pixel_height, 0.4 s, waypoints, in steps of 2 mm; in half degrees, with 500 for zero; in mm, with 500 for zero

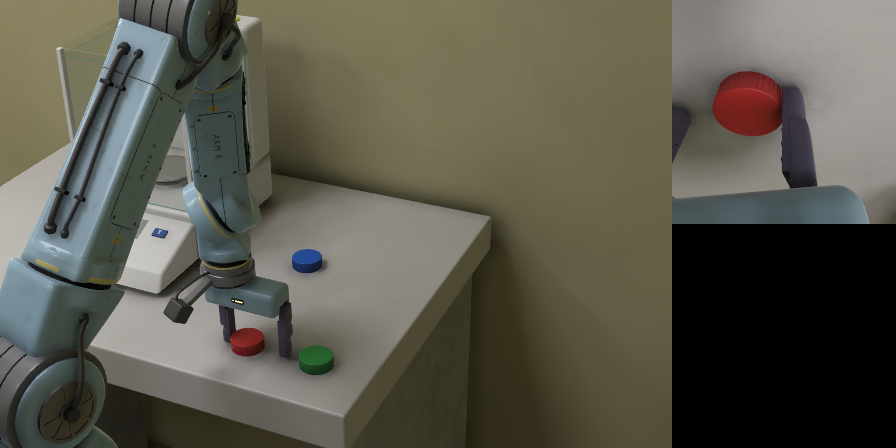R -156 837 1220, 0 100 1, -90 0 43, 71. Camera 1652, -1 49 87, 100 3 0

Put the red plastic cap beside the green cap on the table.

R232324414500500500501
